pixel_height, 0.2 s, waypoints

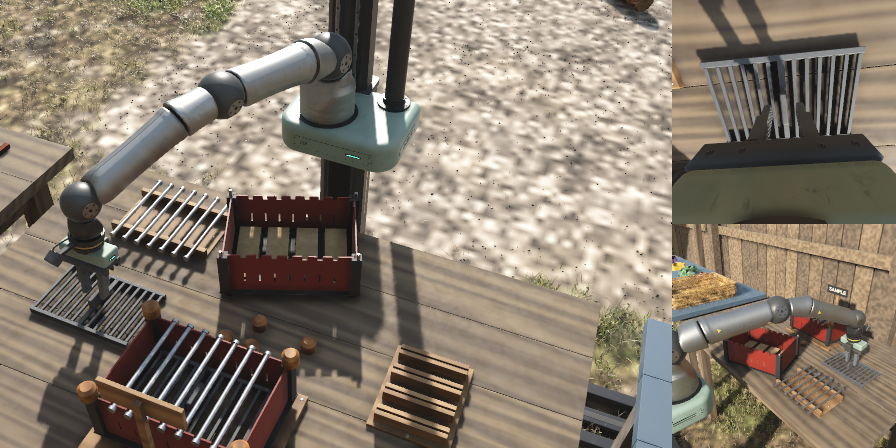R -467 1138 1000, -5 99 -11, -92 0 38, 34. Base. Camera 1189, 2 68 73, 100 -3 0

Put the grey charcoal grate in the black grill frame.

R096293035 B500500500
